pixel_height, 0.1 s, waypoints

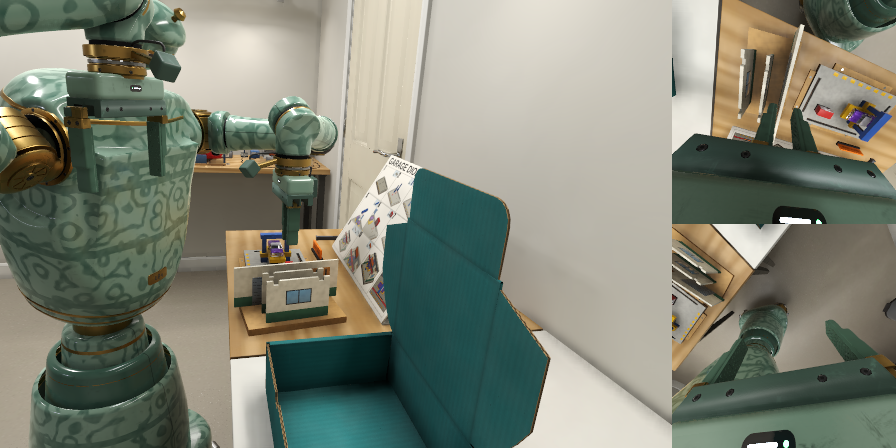R -263 114 543, 0 100 0, -28 0 -96, 110. L -71 261 767, 0 100 0, -37 0 93, 21. Base. Camera 410, 2 29 96, 100 -6 0

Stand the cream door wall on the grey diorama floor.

R125173295 L287261097500500500500 B501500500
